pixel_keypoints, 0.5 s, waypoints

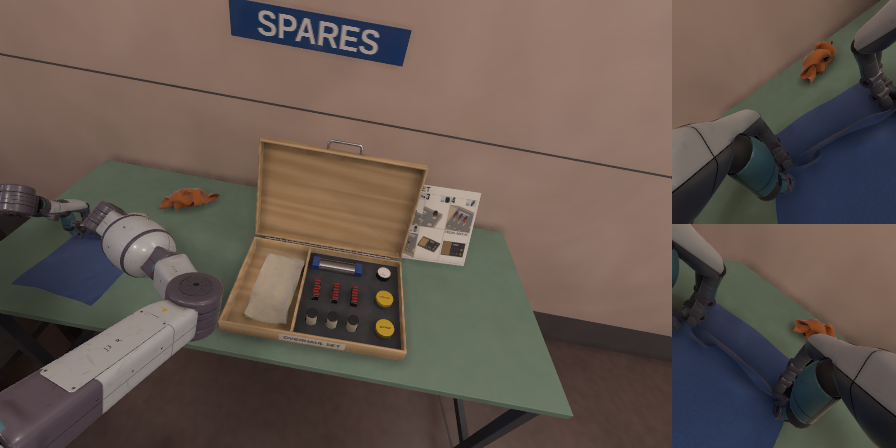R -700 67 1142, -13 73 67, 6 -67 74, 12, tips 21 35 154, 30 65 155, 6 70 155. L -908 24 1148, -13 73 67, -18 65 -74, 7, tips 21 -39 154, 30 -66 155, 6 -67 155. Base. Camera 928, 13 -73 -67

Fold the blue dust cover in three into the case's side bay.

R297491504305530508308525500t500512500i500496500m500490500 L235471503247511506251507499t502480495i499513496m500509497 B500500500
